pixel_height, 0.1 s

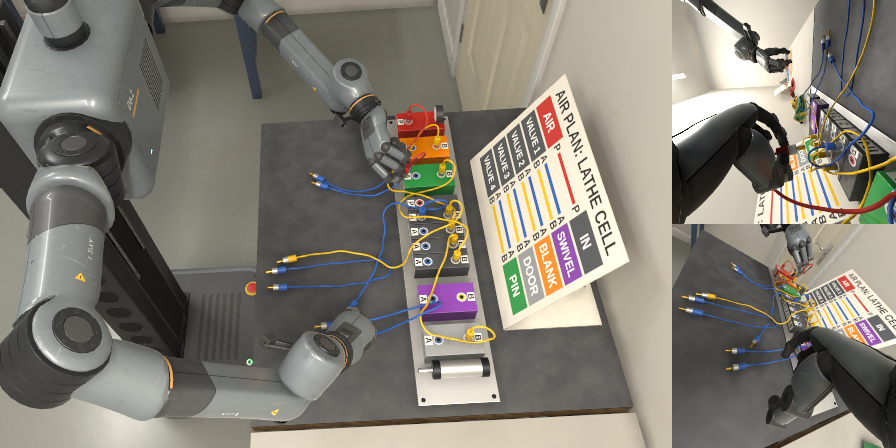R -28 1018 389, 0 100 -1, 54 1 84, 39, tips 17 9 116, 27 84 117, 6 44 75, -13 40 67. L 100 978 744, 78 53 -33, 23 25 94, 0, tips 17 -34 108, 25 -56 109, 6 -45 64, -14 -42 57. Base. Camera 1137, -4 84 54, 100 5 0

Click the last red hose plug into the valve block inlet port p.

R346347120500500500501t500499500i500500500m500500500r500500500 L418174146491493491501t504479487i498520485m500500500r500501500 B500500500
